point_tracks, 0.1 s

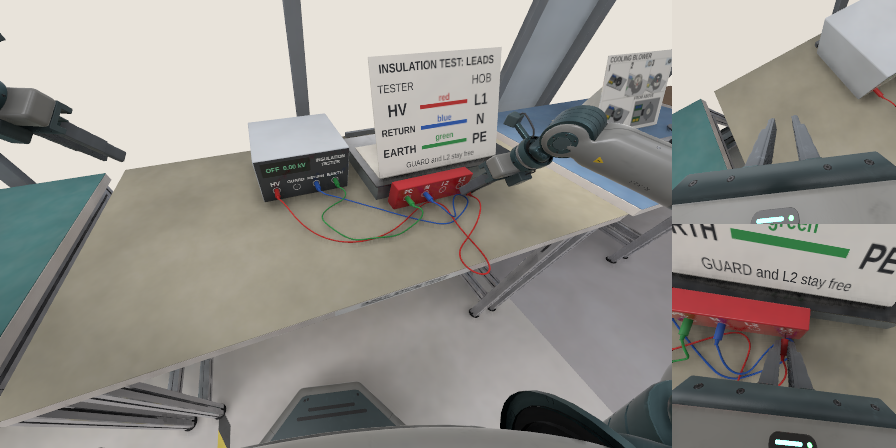R 383 -101 650, -16 25 96, 95 -23 22, 13. L -491 -151 484, 5 16 99, 100 7 -6, 30. Base. Camera 453, 0 -68 -73
0: (503.2, 168.4, 0.535)
1: (462.3, 189.4, 0.646)
2: (471.5, 187.2, 0.654)
10: (30.9, 118.5, 0.366)
11: (118.7, 153.6, 0.483)
12: (97.4, 152.5, 0.486)
base: (0.000, 0.000, 0.000)

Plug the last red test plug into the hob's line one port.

0: (500.5, 166.8, 0.540)
1: (462.1, 187.4, 0.652)
2: (467.7, 186.1, 0.657)
10: (30.9, 118.3, 0.366)
11: (118.8, 153.4, 0.483)
12: (97.4, 152.3, 0.486)
